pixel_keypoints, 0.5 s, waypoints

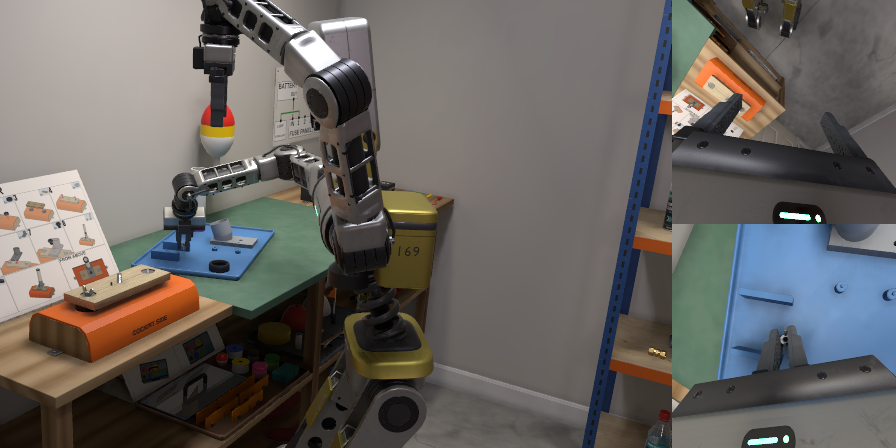R -431 55 2049, -17 73 67, 97 -1 25, 12. L -204 -191 1267, -7 96 28, 10 28 -95, 110. Base. Camera 696, 7 -96 -28

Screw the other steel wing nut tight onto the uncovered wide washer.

R353453465341502462348502464 L384231500 B500500500
